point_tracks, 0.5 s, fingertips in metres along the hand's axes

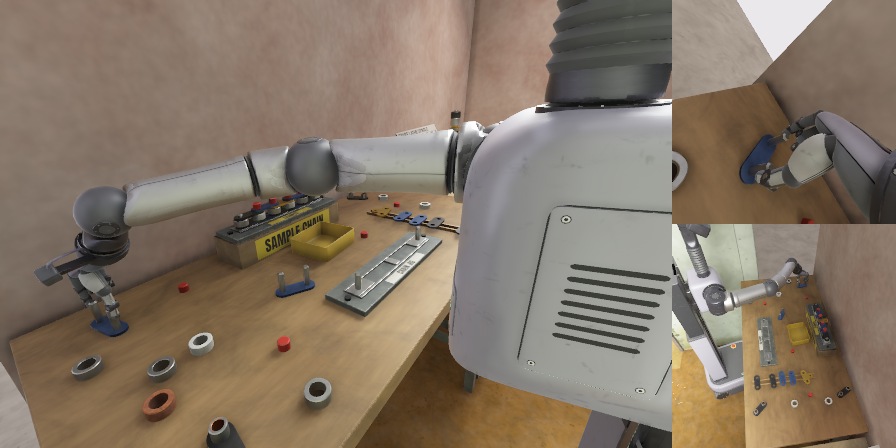R -395 139 509, 6 93 37, -90 -12 42, 39, tips 13 3 105, 13 74 105, 5 37 61, -9 34 55. Base. Camera 340, -6 -93 -38
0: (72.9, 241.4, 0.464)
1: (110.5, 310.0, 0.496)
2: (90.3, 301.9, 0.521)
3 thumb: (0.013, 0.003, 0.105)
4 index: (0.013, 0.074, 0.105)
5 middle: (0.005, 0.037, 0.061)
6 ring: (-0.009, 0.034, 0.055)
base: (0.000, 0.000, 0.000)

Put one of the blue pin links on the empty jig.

0: (70.2, 235.2, 0.459)
1: (105.7, 303.8, 0.495)
2: (90.5, 298.1, 0.513)
3 thumb: (0.013, 0.018, 0.105)
4 index: (0.013, 0.060, 0.105)
5 middle: (0.005, 0.037, 0.056)
6 ring: (-0.009, 0.034, 0.050)
